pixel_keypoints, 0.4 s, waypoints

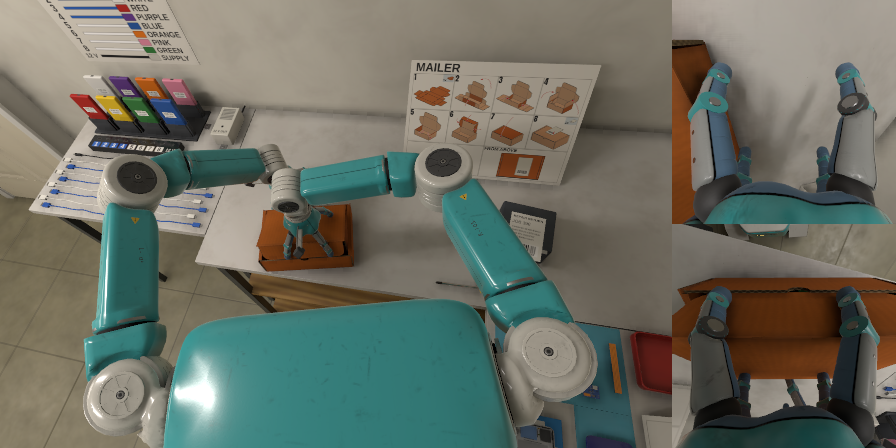R -67 26 909, 12 42 90, -71 -59 37, 126, tips 0 -73 123, 73 0 123, 0 74 123, -74 0 122. L -120 -92 1025, 12 19 97, -74 -64 22, 126, tips 0 73 123, 73 0 123, 0 -73 123, -73 0 123. Base. Camera 1653, -13 -47 -87

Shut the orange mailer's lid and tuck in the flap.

R463484512492546503455498508t500504502i495500502m500483506r523500506 L445429500t500500500i500500500m500500499r500500500 B500500500
